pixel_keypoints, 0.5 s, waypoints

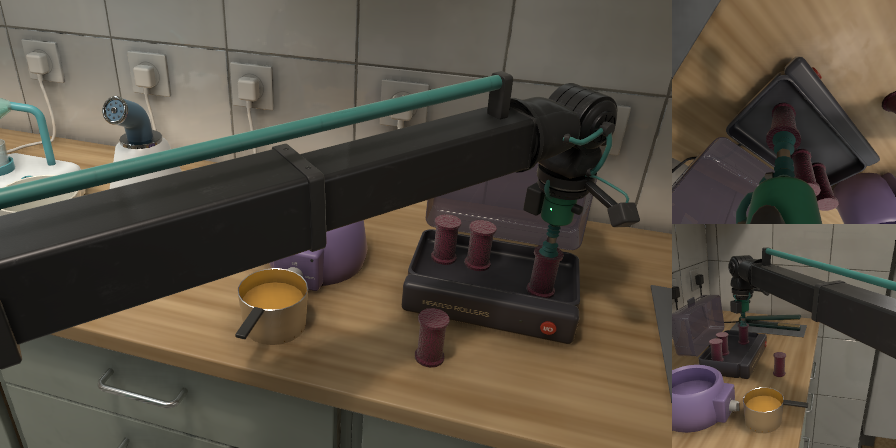R 285 39 844, -1 86 52, -73 34 -59, 0. Camera 555, 1 -86 -51

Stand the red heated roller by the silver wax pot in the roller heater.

R728424503721532515698556487
